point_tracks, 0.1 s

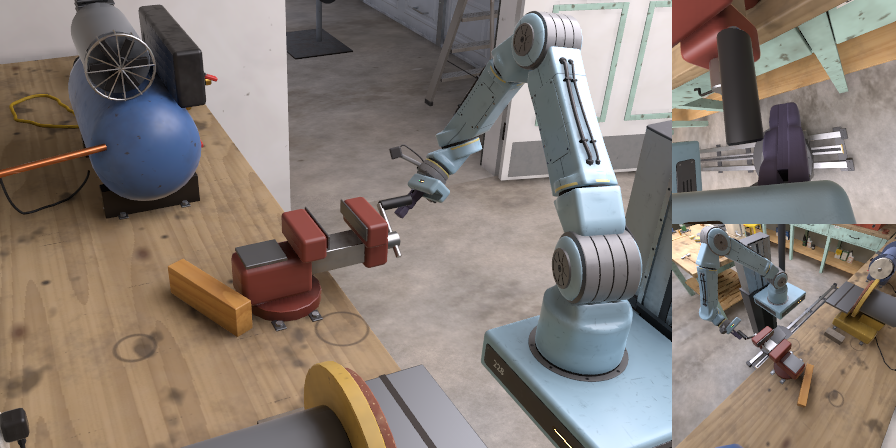R 139 -26 1587, -63 77 -9, -37 -19 91, 0. Base. Camera 888, 1 -86 -52
0: (436.5, 166.9, 1.598)
1: (403.1, 211.3, 1.578)
2: (398.9, 209.6, 1.596)
base: (0.000, 0.000, 0.000)

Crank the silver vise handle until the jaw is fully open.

0: (443.3, 150.6, 1.555)
1: (409.1, 196.0, 1.534)
2: (404.6, 194.4, 1.552)
